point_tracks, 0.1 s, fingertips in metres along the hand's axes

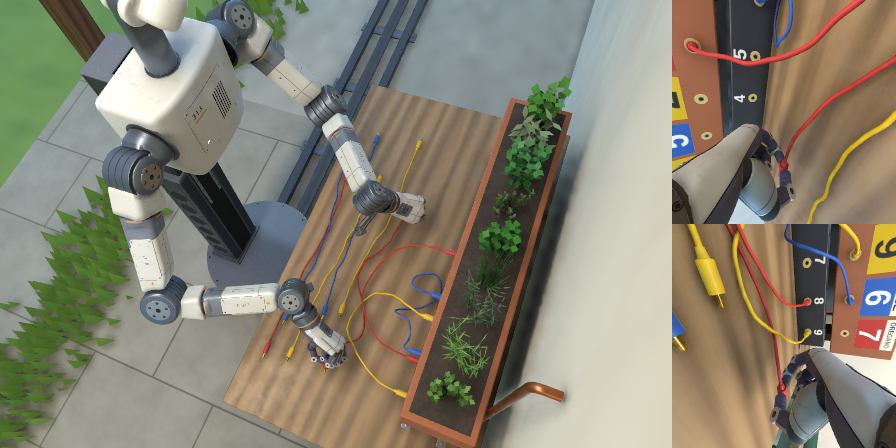R -24 366 1364, -13 91 38, 98 18 -11, 3, tips 20 33 107, 21 57 108, 7 45 63, -10 43 56, -22 42 50. L 217 -52 1536, 24 -27 93, -86 -51 7, 3, tips 18 -34 106, 18 -59 108, 6 -45 62, -10 -43 56, -22 -42 50. Base. Camera 1422, -10 -42 -90
0: (331.3, 326.5, 1.318)
1: (321.2, 364.8, 1.365)
2: (329.9, 366.7, 1.363)
3 thumb: (0.020, 0.033, 0.107)
4 index: (0.021, 0.057, 0.108)
5 middle: (0.007, 0.045, 0.063)
6 ring: (-0.010, 0.043, 0.056)
7 little: (-0.022, 0.042, 0.050)
10: (405.3, 215.4, 1.424)
11: (406.6, 202.9, 1.537)
12: (413.5, 206.9, 1.536)
13 thumb: (0.018, -0.034, 0.106)
14 index: (0.018, -0.059, 0.108)
15 middle: (0.006, -0.045, 0.062)
16 ring: (-0.010, -0.043, 0.056)
17 little: (-0.022, -0.042, 0.050)
base: (0.000, 0.000, 0.000)

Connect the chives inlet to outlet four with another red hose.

0: (328.1, 313.0, 1.322)
1: (321.0, 351.6, 1.372)
2: (328.8, 352.4, 1.371)
3 thumb: (0.021, 0.045, 0.100)
4 index: (0.021, 0.045, 0.101)
6 ring: (-0.011, 0.042, 0.056)
10: (409.5, 215.0, 1.412)
11: (409.1, 203.4, 1.527)
12: (414.5, 207.7, 1.527)
13 thumb: (0.018, -0.038, 0.104)
14 index: (0.019, -0.054, 0.105)
15 middle: (0.006, -0.044, 0.063)
16 ring: (-0.010, -0.043, 0.055)
17 little: (-0.021, -0.041, 0.051)
